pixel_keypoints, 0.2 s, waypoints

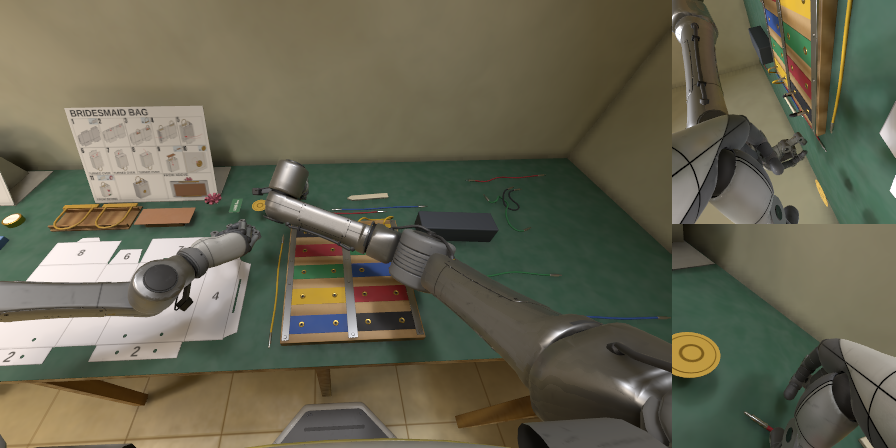R -128 -59 826, 0 63 77, -3 -77 63, 20, tips 16 25 122, 17 76 124, 7 47 80, -11 43 71. L -253 17 658, -22 -43 88, -97 17 -16, 23, tips 15 -23 122, 17 -77 124, 6 -47 80, -11 -44 71. Base. Head -2 49. Camera 629, 0 -66 -75

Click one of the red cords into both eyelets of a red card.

R455433513459480516460470508t501505500i501495500m501500500r500500499 L394546500390510499410506501t500500500i500500500m500500500r500500499 B500500500
